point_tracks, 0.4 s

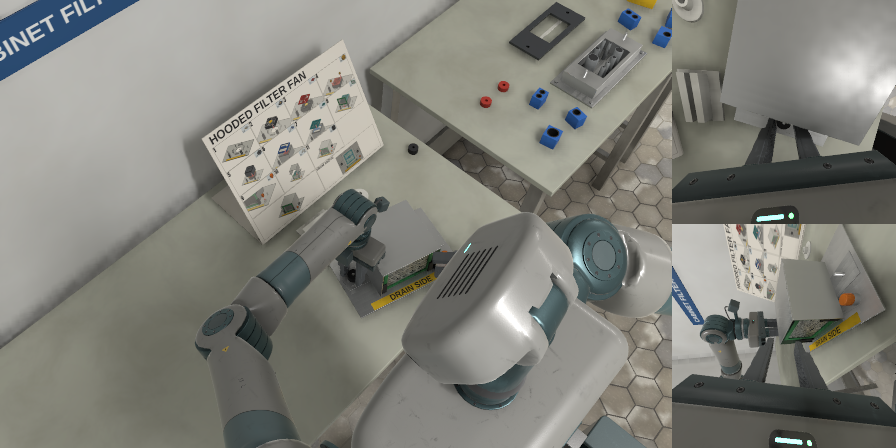R 217 86 1302, -96 -1 27, 20 66 73, 39. L 37 114 1398, 1 53 85, 82 48 -31, 30. Camera 1273, -1 -53 -85
0: (497.8, 265.8, 1.270)
1: (437.5, 255.5, 1.281)
2: (439.7, 272.6, 1.324)
10: (352.2, 247.4, 1.296)
11: (360.8, 279.5, 1.390)
12: (342.3, 268.2, 1.406)

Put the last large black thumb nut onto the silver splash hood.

0: (519.6, 206.1, 1.325)
1: (464.0, 225.1, 1.330)
2: (470.9, 233.5, 1.387)
10: (329.8, 234.3, 1.224)
11: (342.9, 265.3, 1.323)
12: (322.7, 255.1, 1.337)
